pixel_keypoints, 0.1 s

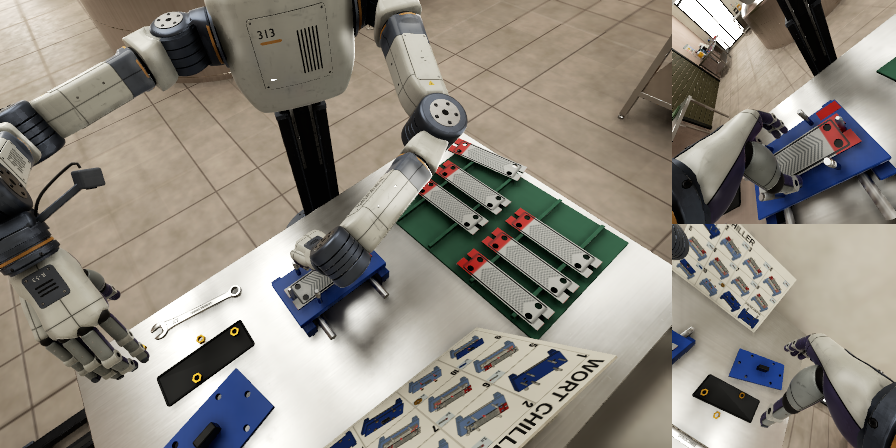R -296 140 495, 11 57 81, 59 62 -51, 96, tips 15 -12 123, 21 106 124, 4 106 125, -13 107 122, -28 104 102. L -23 88 752, 11 57 81, 59 62 -51, 70, tips 15 -4 124, 24 -89 125, 6 -89 125, -10 -41 65, -22 -40 59. Base. Camera 745, -10 -57 -82

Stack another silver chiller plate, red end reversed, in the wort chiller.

R226594500 L488484453510555462482519456t500500500i500500500m500500500r500501501l500500500 B500500500
